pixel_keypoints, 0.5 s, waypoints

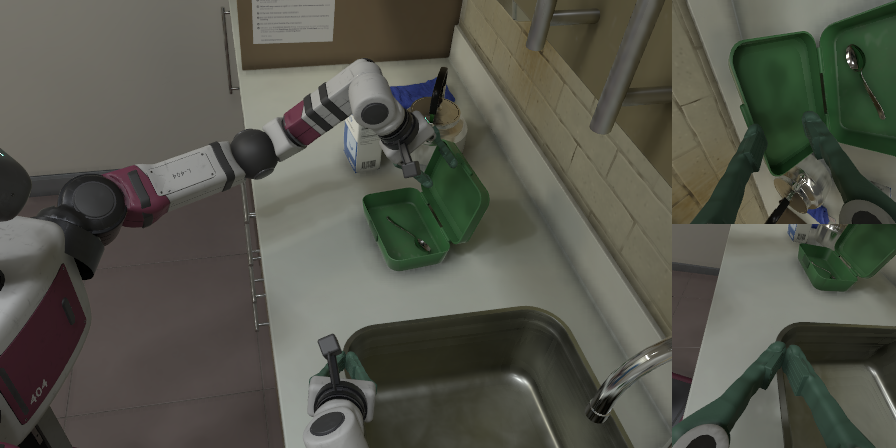R 14 207 937, 6 -24 97, 100 9 -4, 0. L 182 -100 1134, 60 45 66, -75 61 26, 40. Camera 875, 3 -72 -70

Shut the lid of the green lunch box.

R504768500 L569357496592424498618393496
